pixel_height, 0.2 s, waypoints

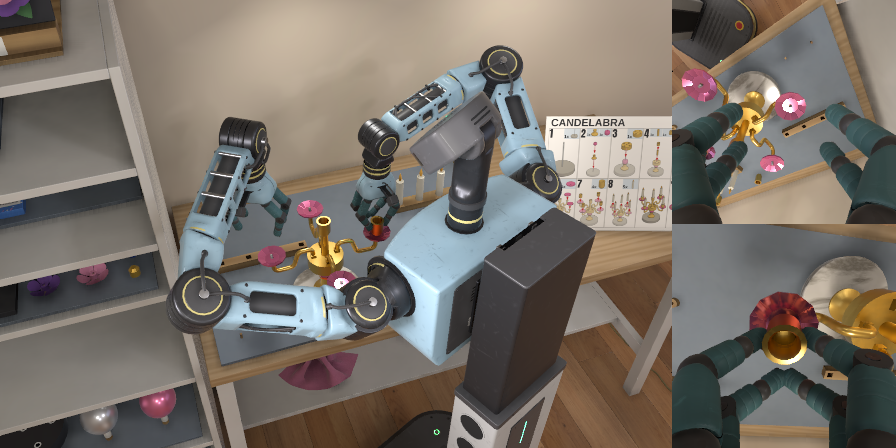R 60 1068 1172, -4 100 -2, -91 -4 -42, 22, tips 19 -19 130, 19 20 131, -19 5 126, -19 -5 126. L -175 926 1014, 3 99 10, -97 0 23, 65, tips 18 40 131, 19 -41 131, -19 -40 131, -19 40 131. Base. Camera 1285, -2 68 73, 100 3 0

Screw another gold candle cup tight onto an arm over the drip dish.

R377217216499566498485t500525489i500460476m500479486r500521486 L259220359500500500501t500500500i500499500m500500500r500500500 B500500500
